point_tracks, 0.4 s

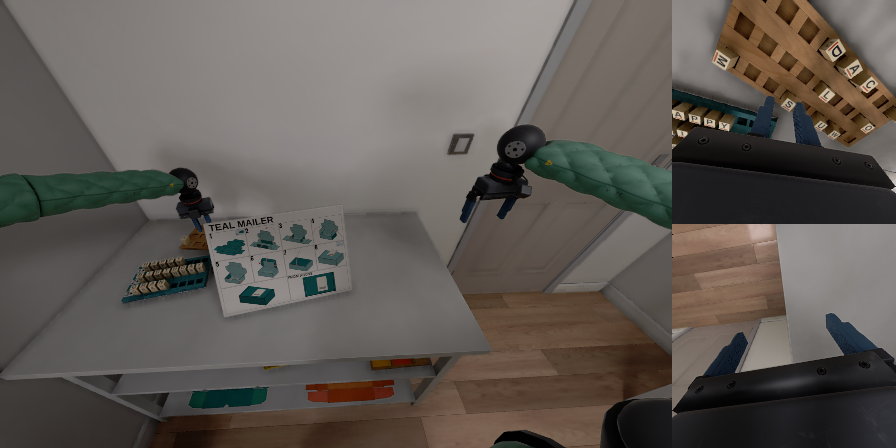R 430 -23 655, 0 78 63, -99 9 -12, 110. L -525 14 900, 0 78 63, 94 -22 27, 28. Base. Camera 1478, 0 -78 -63
0: (501.4, 178.0, 0.580)
1: (502.2, 213.2, 0.663)
2: (461.6, 217.1, 0.648)
10: (192.4, 201.4, 0.825)
11: (210.8, 225.1, 0.906)
12: (197.7, 227.8, 0.893)
base: (0.000, 0.000, 0.000)

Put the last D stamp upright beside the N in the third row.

0: (501.4, 178.1, 0.580)
1: (502.2, 213.2, 0.663)
2: (461.6, 217.1, 0.648)
10: (202.6, 195.2, 0.866)
11: (219.0, 219.5, 0.942)
12: (207.4, 219.7, 0.941)
